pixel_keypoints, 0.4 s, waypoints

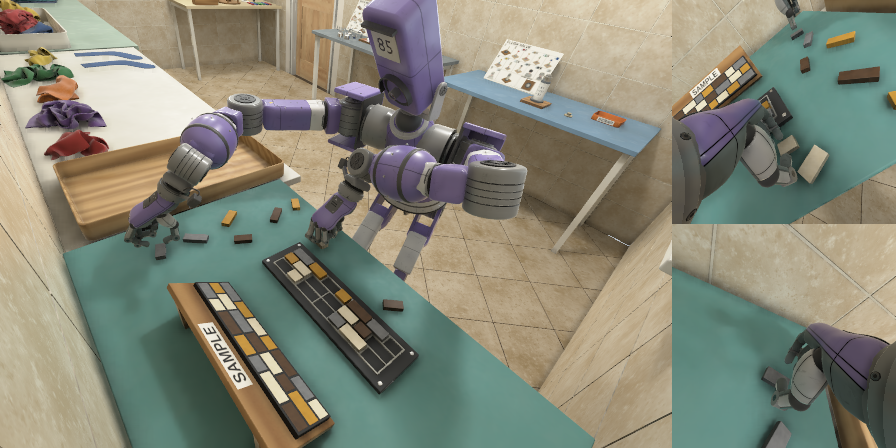R -421 49 772, -11 76 64, -92 16 -35, 15, tips 17 26 107, 18 68 108, 6 44 74, -10 40 66. L -28 38 862, -4 73 69, 79 -40 47, 15, tips 17 -26 106, 17 -68 108, 6 -43 75, -10 -40 66. Base. Camera 605, 10 -76 -64

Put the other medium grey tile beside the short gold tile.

R308469500328527498316530501t500500500i500499500m500500500r500500499 L489465496492515494478524487t500500501i500500500m500500500r500500500 B500500500
